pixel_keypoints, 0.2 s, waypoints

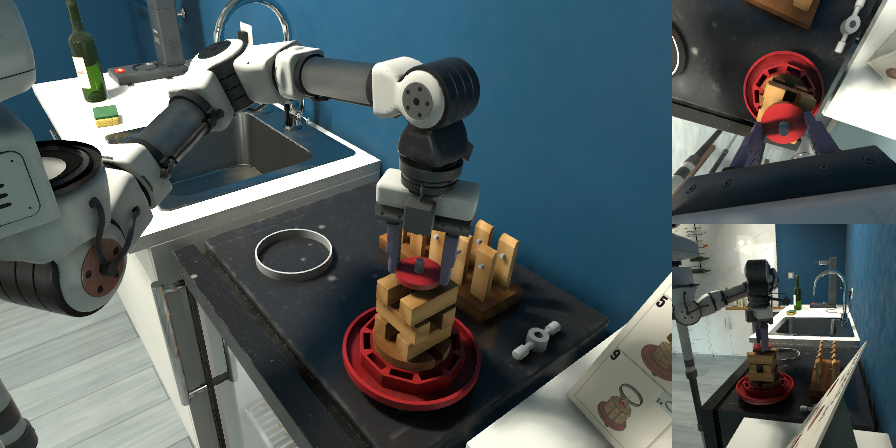R 106 55 636, 0 85 53, 93 20 -32, 55. Base. Camera 568, 0 -84 -54

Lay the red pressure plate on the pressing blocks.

R590444505556559502608577506 B500500500
